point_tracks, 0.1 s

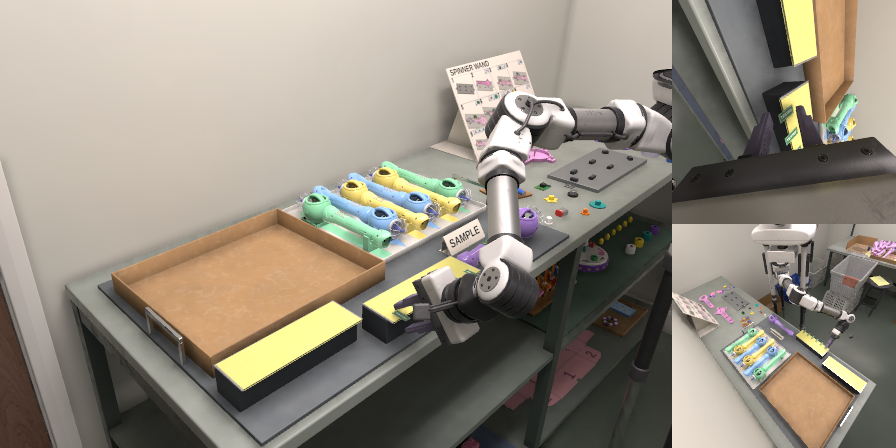R 122 156 983, -52 29 80, -43 -90 5, 34. Base. Camera 663, 0 -89 -46
0: (455.4, 302.1, 0.887)
1: (413.8, 329.6, 0.982)
2: (399.9, 300.8, 0.985)
base: (0.000, 0.000, 0.000)

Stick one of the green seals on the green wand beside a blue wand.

0: (455.6, 301.9, 0.886)
1: (409.6, 320.4, 0.982)
2: (404.4, 309.7, 0.983)
